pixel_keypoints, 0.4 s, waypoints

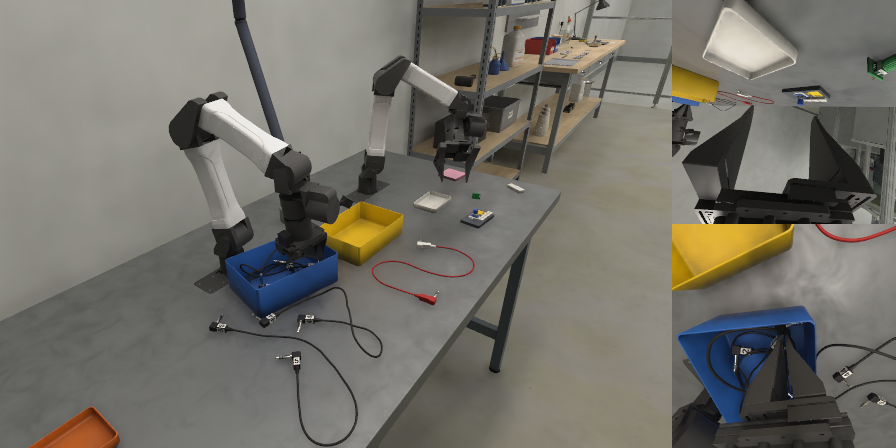R -38 75 1018, 10 82 57, 69 36 -63, 6. L 379 -145 1376, -4 92 -38, 100 3 -2, 75. Camera 1474, -1 -88 -48

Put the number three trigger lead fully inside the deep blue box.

R478489503482548500487553505 L614384500631432500602431500
